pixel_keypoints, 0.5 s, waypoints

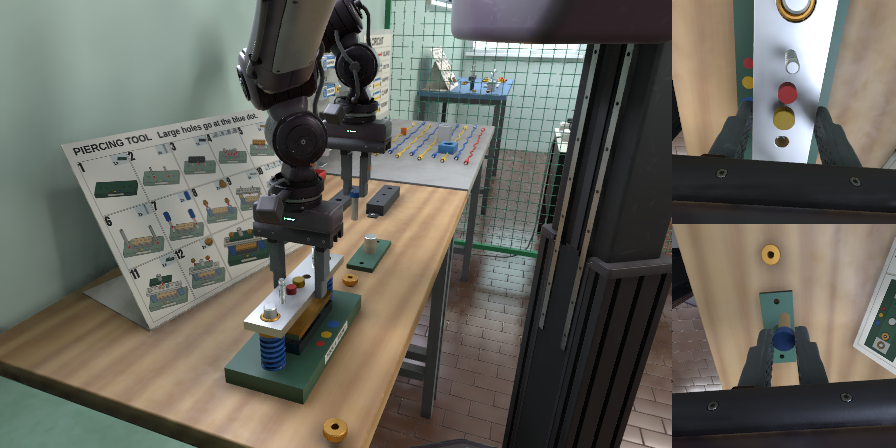R 35 -63 838, 0 92 39, -93 -14 33, 19. L -50 83 658, 0 92 39, -93 -14 33, 52. Base. Camera 427, 0 -92 -39

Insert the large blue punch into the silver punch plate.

R520345500524447503513445496 L461469501436581505492599498 B500500500
